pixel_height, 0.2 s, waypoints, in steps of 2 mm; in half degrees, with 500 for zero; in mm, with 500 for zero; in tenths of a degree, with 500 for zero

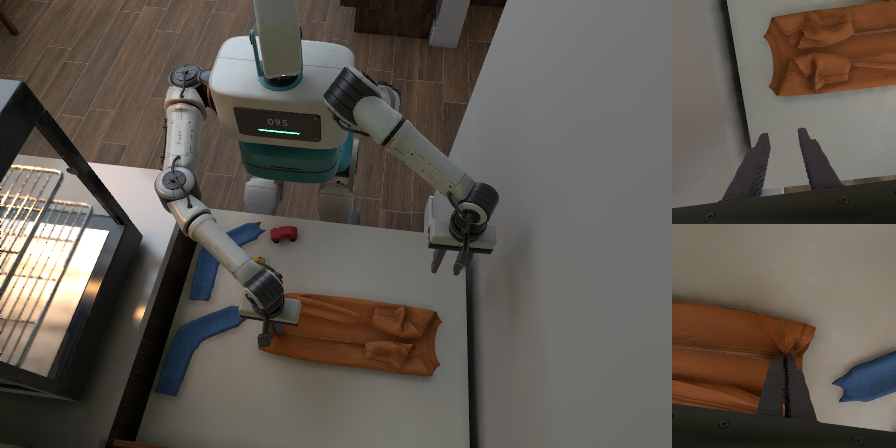R -131 1083 321, -1 100 -1, -99 -1 15, 4. L 268 943 423, 0 100 -5, -99 0 10, 40. Base. Camera 1829, 1 87 50, 100 -1 0

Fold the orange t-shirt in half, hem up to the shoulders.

R277327371501500500497 L445267443 B500500500
